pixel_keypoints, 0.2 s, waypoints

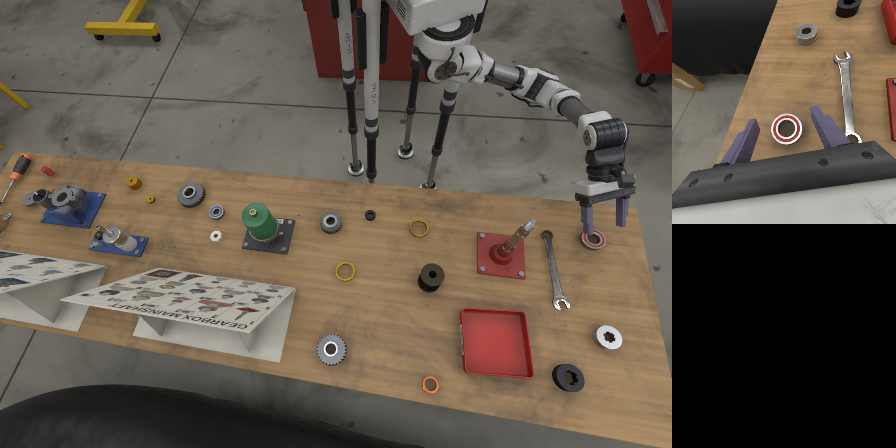R 665 4 847, 23 93 29, -97 23 1, 72. Base. Camera 1715, -10 -42 -90

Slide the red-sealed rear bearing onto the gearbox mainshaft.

R764439517780502517747513516
